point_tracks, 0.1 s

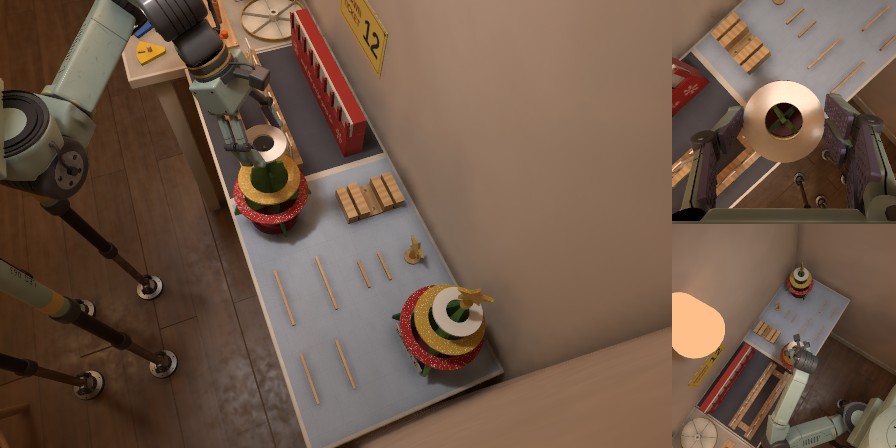R -124 -144 737, 35 56 75, -36 82 -44, 77. Base. Camera 859, 4 -45 -89
0: (223.7, 82.0, 0.647)
1: (274.4, 118.0, 0.758)
2: (249.3, 160.3, 0.716)
base: (0.000, 0.000, 0.000)

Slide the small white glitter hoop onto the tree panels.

0: (227.5, 97.3, 0.675)
1: (274.8, 131.7, 0.785)
2: (252.9, 169.2, 0.746)
